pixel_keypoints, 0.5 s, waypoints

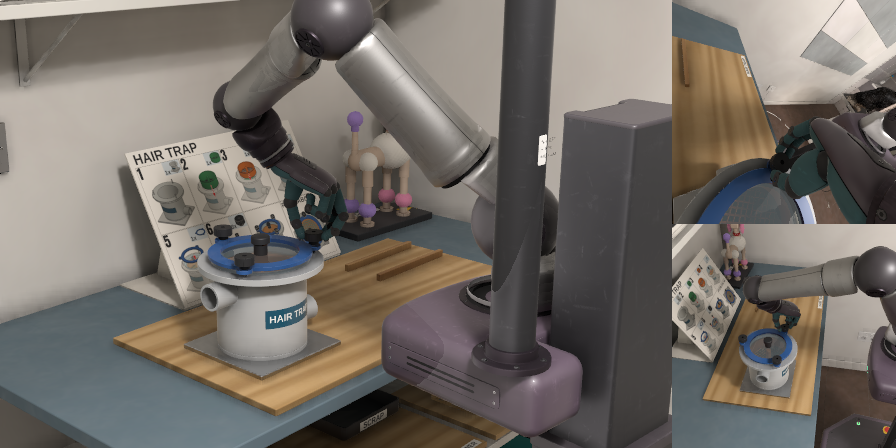R -35 12 1618, -1 95 31, 100 -1 4, 22, tips 15 28 124, 24 64 125, 6 66 124, -10 43 56, -22 41 51. Base. Camera 685, 0 -96 -29

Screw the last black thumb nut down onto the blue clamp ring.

R476400500471507506481514492t502514496i499496499m500497499r500500500l501500500 B500500500
